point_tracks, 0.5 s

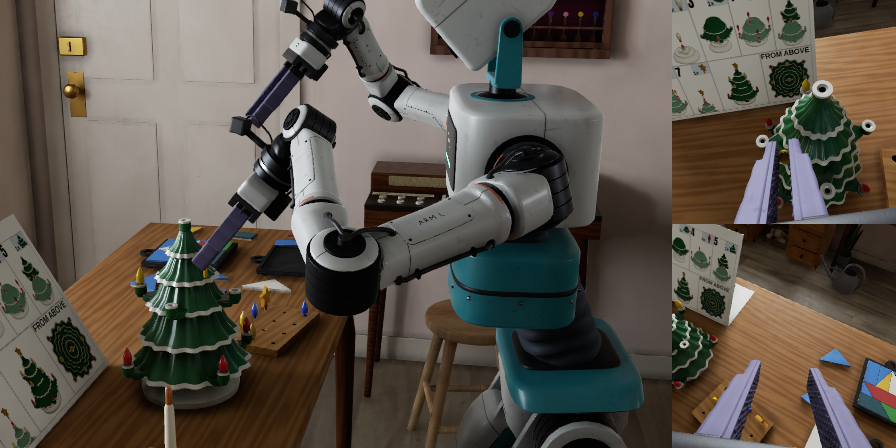R -150 -200 1684, -64 76 10, -19 -29 94, 52. L -199 51 1371, -63 71 32, 16 -29 94, 12. Base. Camera 689, 1 -96 -29
0: (295.6, 65.5, 1.672)
1: (256.6, 119.1, 1.651)
2: (252.7, 112.4, 1.718)
10: (250.9, 199.7, 1.332)
11: (206.9, 253.3, 1.386)
12: (200.7, 260.0, 1.356)
base: (0.000, 0.000, 0.000)

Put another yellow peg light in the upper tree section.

10: (232.9, 211.3, 1.324)
11: (187.6, 265.6, 1.372)
12: (183.5, 270.1, 1.353)
base: (0.000, 0.000, -0.001)
